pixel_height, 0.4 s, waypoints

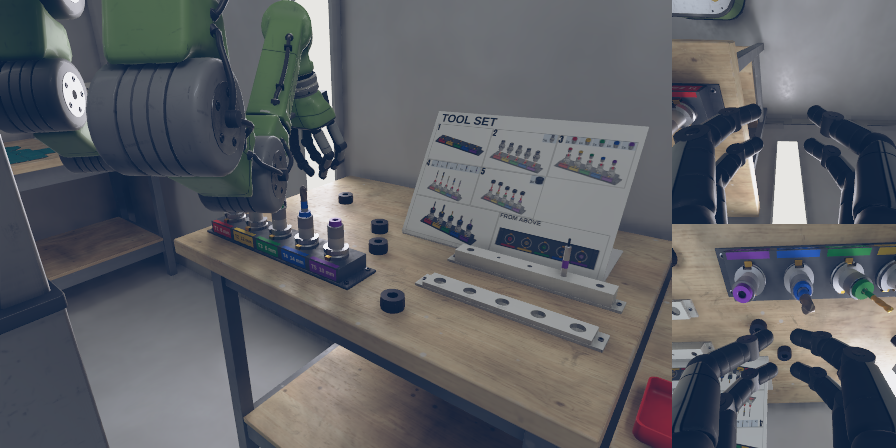R -36 224 842, 17 97 20, -75 -1 66, 15, tips 18 -17 145, 18 14 145, -18 13 145, -18 -14 145. L -439 266 1089, 9 99 10, -75 0 67, 42, tips 18 29 146, 18 -29 146, -18 -29 147, -18 29 147. Base. Camera 425, -1 38 93, 100 4 0

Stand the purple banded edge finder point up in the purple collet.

R405177189500500500505t500499501i500504501m500505501r500496501 L165162160500500500501t500500500i500500500m500500500r500500500 B500500500
